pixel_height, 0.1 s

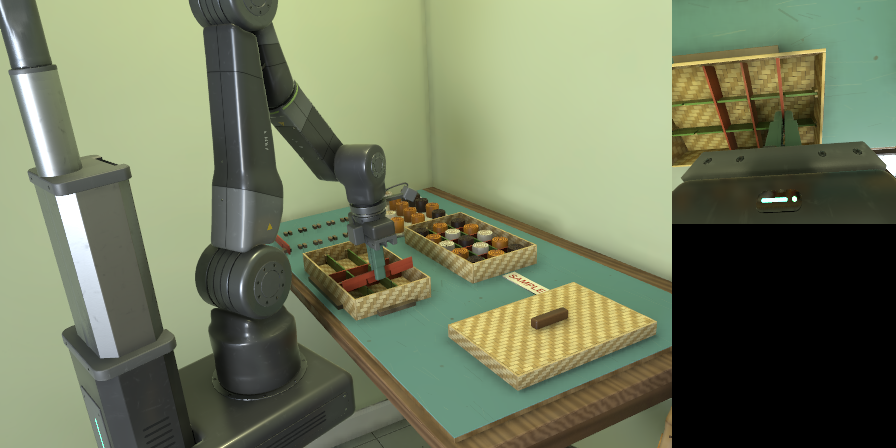R 36 488 1042, 6 100 3, 41 0 -91, 2. Base. Camera 554, -3 34 94, 100 10 0

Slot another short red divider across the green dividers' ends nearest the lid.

R378274061499500503498 B500500500
